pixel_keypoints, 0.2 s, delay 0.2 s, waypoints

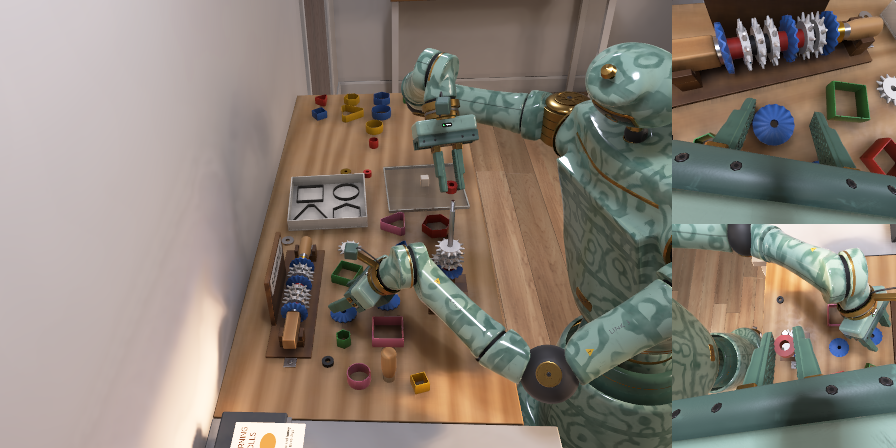R 213 -72 1141, 14 99 -1, -99 14 -9, 21. L 18 146 1265, -55 35 76, 53 -55 64, 62. Base. Camera 937, -6 -79 -61

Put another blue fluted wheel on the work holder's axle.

R607352489621449488611450489 L541603508518606507497641512 B500500500
